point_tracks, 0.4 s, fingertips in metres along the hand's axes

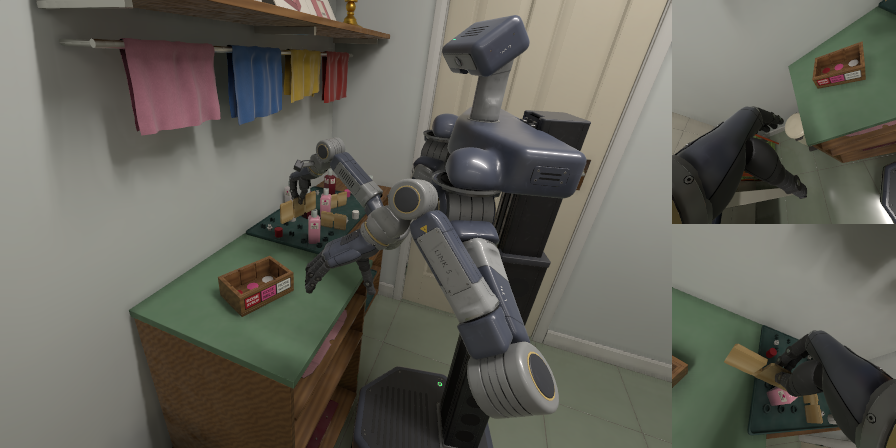R -128 -82 1153, -9 87 49, -73 -40 56, 0, tips 15 40 124, 25 53 126, 6 55 125, -10 42 56, -22 41 51. L 12 124 676, -4 89 45, 98 12 -15, 96, tips 15 12 123, 21 -106 124, 4 -106 125, -13 -107 122, -28 -104 102. Base. Camera 678, 4 -89 -45
0: (299.3, 166.1, 1.094)
1: (299.9, 200.2, 1.148)
2: (296.0, 198.1, 1.159)
3 thumb: (0.015, 0.040, 0.124)
4 index: (0.025, 0.053, 0.126)
5 middle: (0.006, 0.055, 0.125)
6 ring: (-0.010, 0.042, 0.056)
7 little: (-0.022, 0.041, 0.051)
10: (343.7, 231.9, 0.622)
11: (369.6, 288.4, 0.667)
12: (313.0, 280.1, 0.685)
13 thumb: (0.015, 0.012, 0.123)
14 index: (0.021, -0.106, 0.124)
15 middle: (0.004, -0.106, 0.125)
16 ring: (-0.013, -0.107, 0.122)
17 little: (-0.028, -0.104, 0.102)
base: (0.000, 0.000, 0.000)

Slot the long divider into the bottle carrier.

0: (282.2, 174.4, 1.011)
1: (283.2, 210.5, 1.066)
2: (279.2, 207.9, 1.078)
3 thumb: (0.025, 0.090, 0.087)
4 index: (0.016, 0.025, 0.109)
5 middle: (0.004, 0.030, 0.108)
7 little: (-0.021, 0.041, 0.051)
10: (344.0, 232.0, 0.622)
11: (369.8, 288.5, 0.667)
12: (313.2, 280.1, 0.685)
